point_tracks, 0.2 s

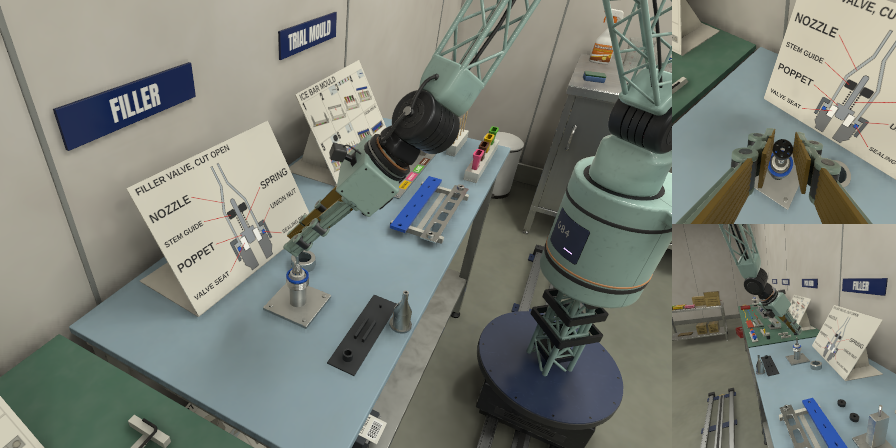R -75 29 940, -66 58 48, 9 -57 82, 28. Base. Camera 751, 4 -82 -58
0: (337.5, 201.5, 0.883)
1: (295.7, 245.0, 0.920)
2: (299.6, 230.6, 0.960)
base: (0.000, 0.000, 0.000)

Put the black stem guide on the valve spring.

0: (337.3, 201.5, 0.883)
1: (296.1, 244.2, 0.924)
2: (299.6, 231.4, 0.959)
